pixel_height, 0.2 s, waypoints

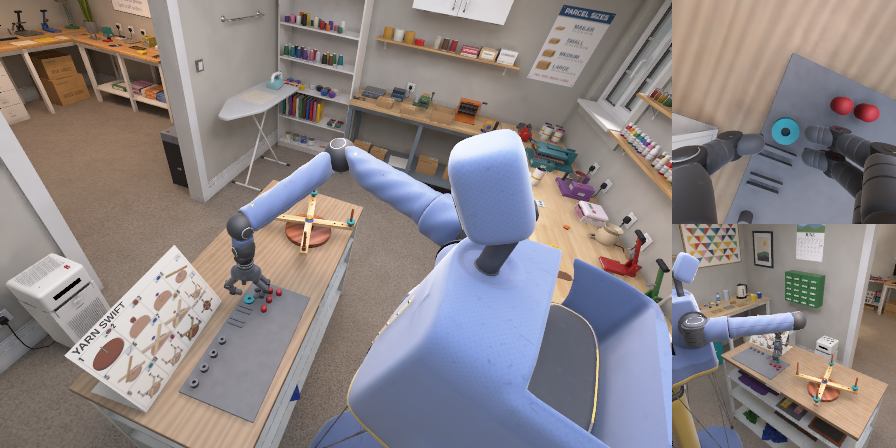R -216 1045 740, 0 100 0, 100 0 4, 43, tips 0 -33 158, 15 32 160, -15 32 160. Base. Camera 1093, 8 65 76, 99 -13 0

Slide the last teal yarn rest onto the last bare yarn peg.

R247293045500500500501t500500500i500500500m500500500
